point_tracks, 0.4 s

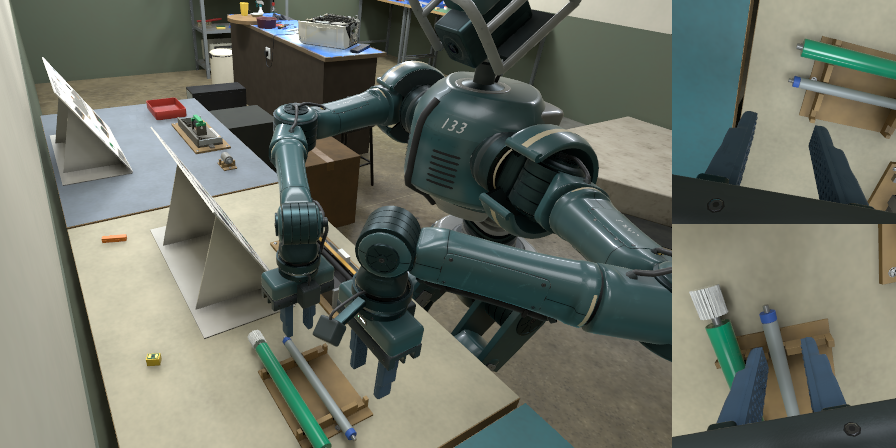R -66 174 816, -5 84 54, 84 -25 48, 29. L 45 194 612, -6 84 54, -52 -48 70, 44. Base. Camera 657, 5 -85 -53
0: (297.4, 268.9, 0.751)
1: (284.4, 328.5, 0.804)
2: (309.1, 318.6, 0.827)
10: (379.0, 302.7, 0.548)
11: (355.6, 355.3, 0.635)
12: (383.8, 389.9, 0.590)
base: (0.000, 0.000, 0.000)

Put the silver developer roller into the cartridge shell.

0: (294.3, 274.1, 0.750)
1: (281.1, 333.3, 0.803)
2: (306.2, 323.6, 0.825)
10: (379.1, 309.0, 0.545)
11: (355.6, 361.4, 0.631)
12: (384.0, 396.6, 0.586)
